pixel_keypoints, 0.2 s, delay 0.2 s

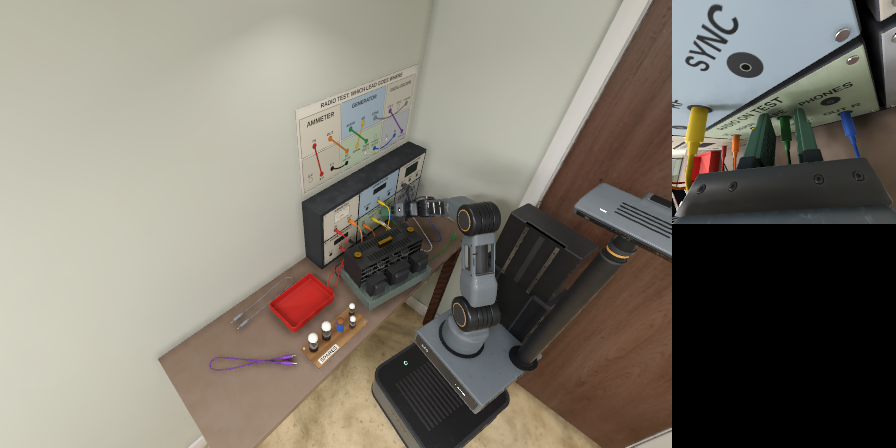R 217 -55 1420, -80 5 59, 59 -2 80, 25. Base. Camera 1039, 1 -73 -68

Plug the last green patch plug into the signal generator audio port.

R577476495547479490554480500 B500500500
